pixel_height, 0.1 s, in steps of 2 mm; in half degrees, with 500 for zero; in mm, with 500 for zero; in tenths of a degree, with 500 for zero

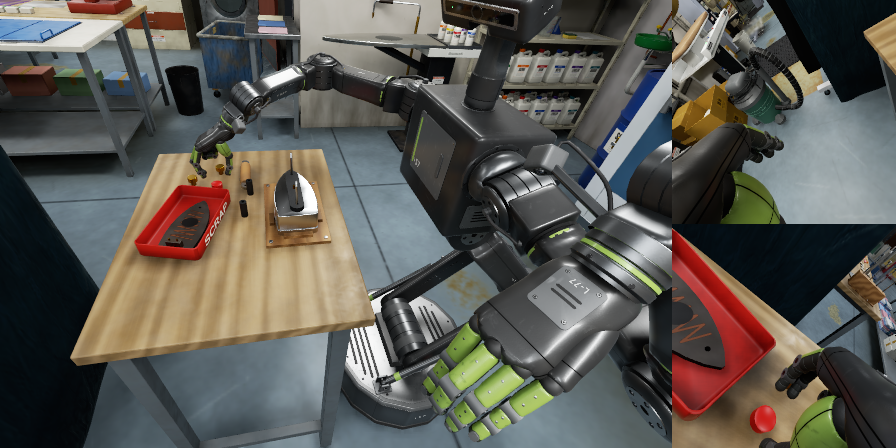R -303 502 782, 0 100 0, -98 0 -19, 49, tips 15 15 124, 24 79 125, 6 79 125, -10 40 65, -21 39 60. L 164 308 154, -1 100 0, 89 1 45, 96, tips 15 12 123, 21 -106 124, 4 -106 125, -13 -107 122, -28 -104 102. Base. Camera 1406, 4 65 76, 100 -6 0

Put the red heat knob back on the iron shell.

R215177441500500500484t501508499i499496500m500496499r500501500l500500499 L480364549 B500500500
